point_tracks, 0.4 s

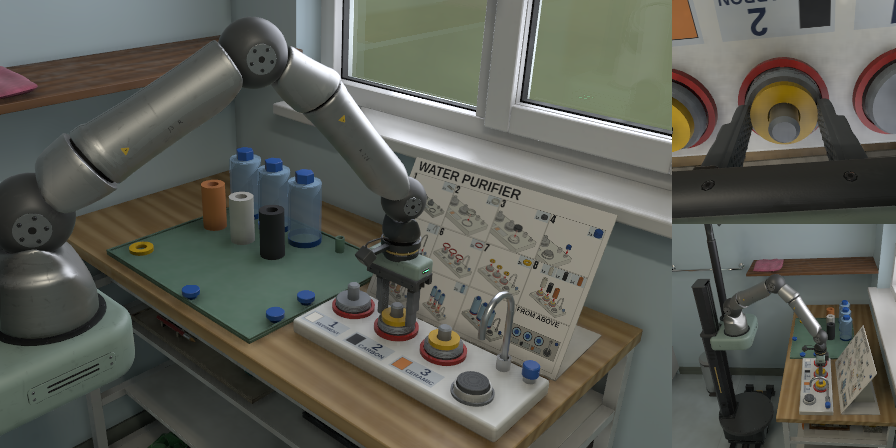R 110 160 1324, -2 91 42, -73 -30 61, 53. Base. Camera 765, 2 -91 -42
0: (399.3, 252.5, 1.274)
1: (411.7, 319.0, 1.302)
2: (380.1, 304.0, 1.347)
base: (0.000, 0.000, 0.000)

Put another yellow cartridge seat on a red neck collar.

0: (399.3, 252.5, 1.274)
1: (414.6, 320.4, 1.298)
2: (377.4, 302.7, 1.351)
